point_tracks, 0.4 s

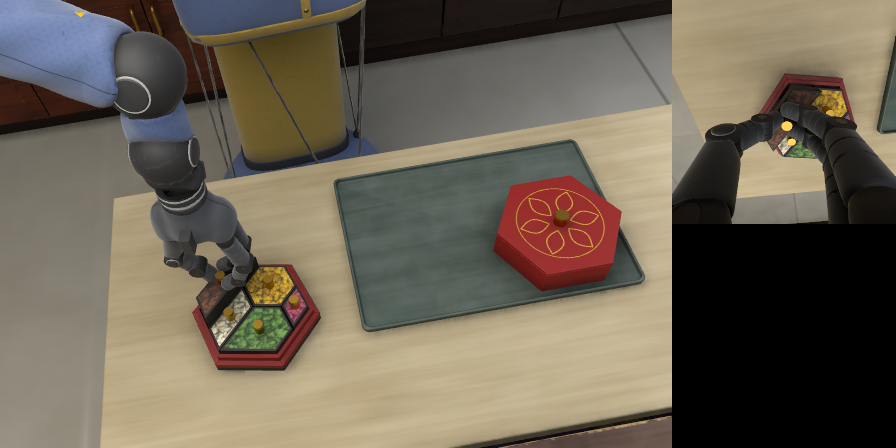R -175 69 952, 8 58 81, 100 -2 -8, 0, tips 0 -12 176, 15 5 176, -15 16 178. Camera 1693, -7 -58 -81
0: (195.4, 222.9, 0.855)
1: (209.5, 270.1, 0.953)
2: (223.1, 269.9, 0.951)
3: (0.000, -0.012, 0.176)
4: (0.015, 0.005, 0.176)
5: (-0.015, 0.016, 0.178)

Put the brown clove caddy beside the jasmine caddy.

0: (196.3, 226.4, 0.861)
1: (210.4, 273.1, 0.959)
2: (223.7, 272.9, 0.957)
3: (0.000, -0.007, 0.174)
5: (-0.015, 0.007, 0.175)
